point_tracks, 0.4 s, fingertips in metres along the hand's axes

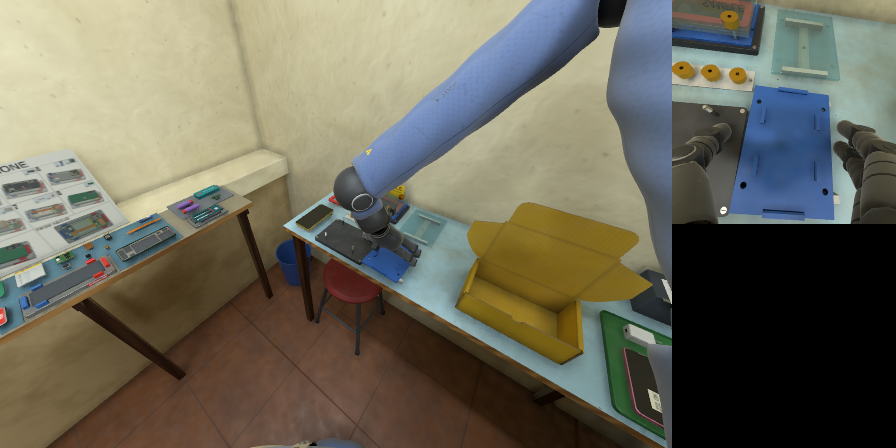R 180 79 735, 38 38 84, 79 34 -51, 138, tips 0 -81 177, 15 79 178, -15 80 178. Base. Camera 579, 0 -76 -64
0: (382.6, 235.1, 0.634)
1: (369.0, 238.2, 0.775)
2: (413.4, 257.3, 0.695)
3 thumb: (0.000, -0.081, 0.177)
4 index: (0.015, 0.079, 0.178)
5 middle: (-0.015, 0.080, 0.178)
base: (0.000, 0.000, 0.000)

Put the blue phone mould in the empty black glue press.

0: (387.2, 238.8, 0.626)
1: (373.3, 242.1, 0.767)
2: (419.1, 260.8, 0.683)
4 index: (0.015, 0.079, 0.179)
5 middle: (-0.015, 0.080, 0.179)
